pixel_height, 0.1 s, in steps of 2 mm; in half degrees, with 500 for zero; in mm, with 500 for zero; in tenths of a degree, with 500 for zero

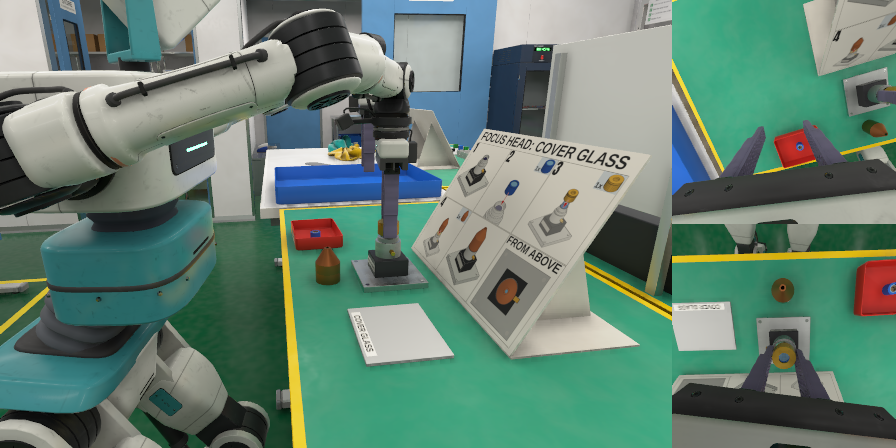R 96 239 759, 0 100 0, 3 0 100, 39. L 74 161 1019, 0 100 0, 1 0 -100, 70. Base. Camera 1139, 0 29 96, 100 1 0

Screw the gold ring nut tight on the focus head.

R387226450501552500486 L367163489
